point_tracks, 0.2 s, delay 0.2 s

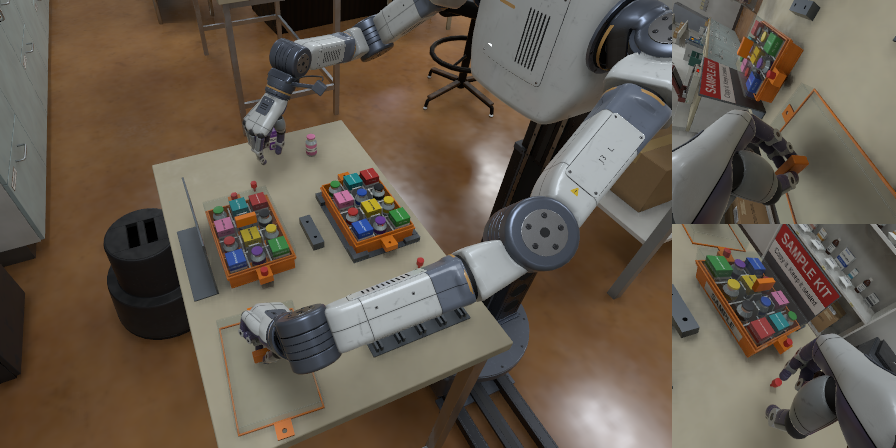R -155 -164 1070, 0 69 72, -64 56 -53, 20, tips 15 22 124, 15 70 125, 6 44 73, -10 40 65, -21 39 59. L -119 216 772, -33 73 60, 32 69 -65, 7, tips 15 -34 124, 24 -56 126, 6 -57 125, -10 -40 63, -21 -39 57. Base. Camera 761, 0 -69 -72
0: (263.9, 109.7, 0.983)
1: (275.5, 150.0, 1.081)
2: (263.5, 157.9, 1.060)
3: (0.015, 0.022, 0.124)
4: (0.015, 0.070, 0.125)
5: (0.006, 0.044, 0.073)
6: (-0.010, 0.040, 0.065)
7: (-0.021, 0.039, 0.059)
10: (283.8, 306.2, 0.699)
11: (267.2, 356.4, 0.763)
12: (263.8, 342.6, 0.780)
13: (0.015, -0.034, 0.124)
14: (0.024, -0.056, 0.126)
15: (0.006, -0.057, 0.125)
16: (-0.010, -0.040, 0.063)
17: (-0.021, -0.039, 0.057)
base: (0.000, 0.000, 0.000)

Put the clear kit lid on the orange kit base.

0: (250.2, 124.1, 0.994)
1: (263.8, 163.2, 1.090)
2: (249.5, 170.4, 1.071)
3: (0.015, 0.021, 0.124)
4: (0.015, 0.072, 0.125)
5: (0.006, 0.044, 0.075)
6: (-0.010, 0.040, 0.067)
7: (-0.021, 0.038, 0.060)
10: (285.1, 288.7, 0.682)
11: (267.6, 339.7, 0.748)
12: (265.0, 329.5, 0.761)
13: (0.017, -0.051, 0.119)
14: (0.022, -0.047, 0.123)
15: (0.005, -0.050, 0.122)
16: (-0.010, -0.041, 0.058)
17: (-0.020, -0.040, 0.054)
